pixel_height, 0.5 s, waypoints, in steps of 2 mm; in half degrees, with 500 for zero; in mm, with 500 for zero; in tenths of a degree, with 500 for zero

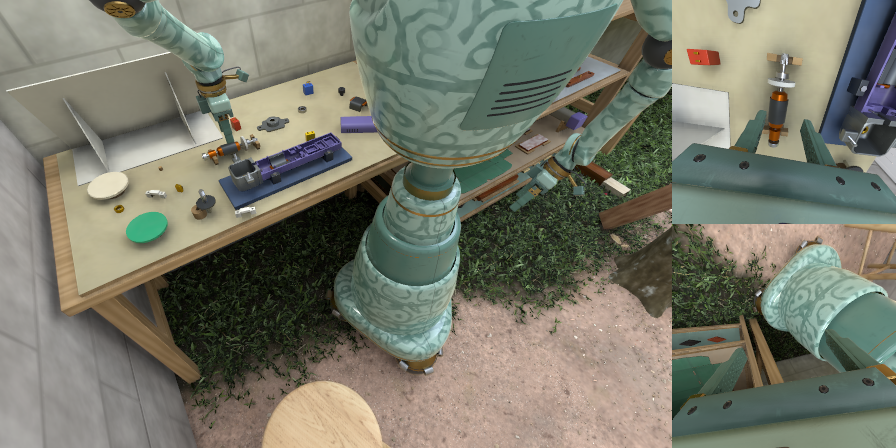R 557 765 723, -46 89 -5, -55 -32 -77, 110. L -308 551 784, 0 100 0, 46 0 -89, 49. Base. Camera 1408, -1 77 64, 100 1 0

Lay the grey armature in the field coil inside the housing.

R517199322501499502500 L223132428500491500500
